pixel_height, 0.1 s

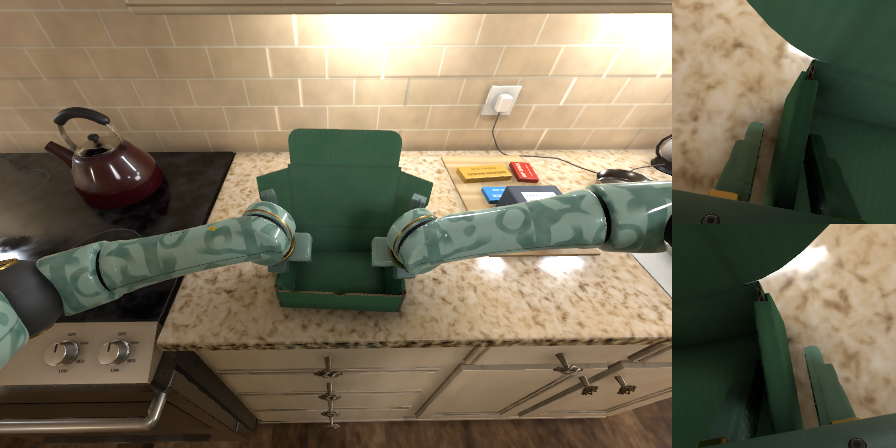R 121 483 366, 2 86 50, 100 0 -3, 33. L -98 483 377, 2 87 50, 100 0 -4, 32. Base. Head 0 46. Camera 511, 0 72 70, 100 0 0

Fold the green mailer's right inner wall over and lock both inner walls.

R393258028500500500499 L289255027500500500499 B500500500
